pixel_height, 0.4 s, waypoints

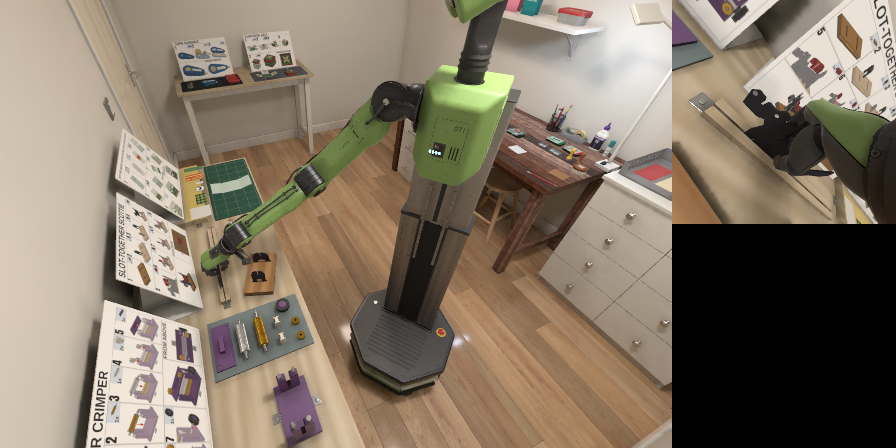R -426 887 701, -14 94 32, -92 0 -39, 14, tips 15 32 124, 24 62 125, 6 61 126, -10 40 66. Base. Camera 940, 0 69 73, 100 0 0

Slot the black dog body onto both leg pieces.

R217269052500500500489t500505500i500495500m500493499r500500500 B500500500
